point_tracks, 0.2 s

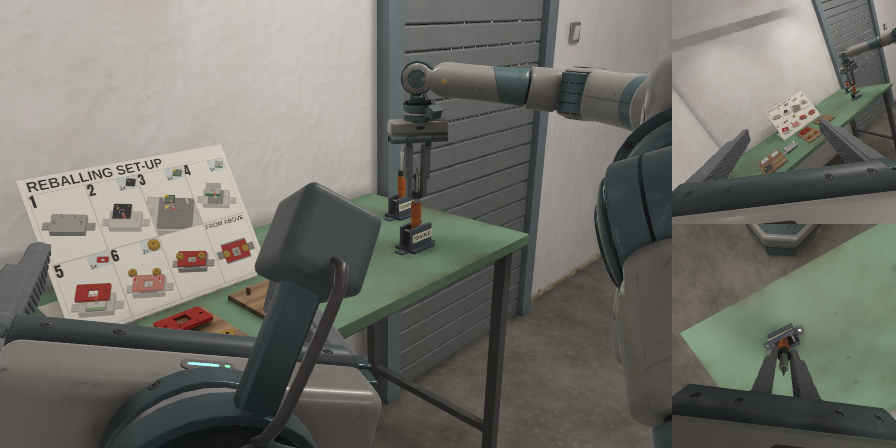R 186 -76 1343, 3 94 33, -99 7 -12, 23. L -100 36 342, -33 -24 91, 91 17 38, 128. Base. Camera 1316, -2 -94 -33
0: (416.3, 139.1, 1.303)
1: (424.2, 189.8, 1.346)
2: (406.2, 191.0, 1.340)
10: (184.8, 384.4, 0.232)
11: (283.8, 299.4, 0.370)
12: (25.9, 267.3, 0.314)
base: (0.000, 0.000, 0.000)

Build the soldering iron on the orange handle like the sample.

0: (416.0, 141.2, 1.305)
1: (418.6, 191.6, 1.349)
2: (411.4, 193.1, 1.340)
10: (184.3, 384.8, 0.232)
11: (283.4, 299.7, 0.370)
12: (25.5, 267.6, 0.314)
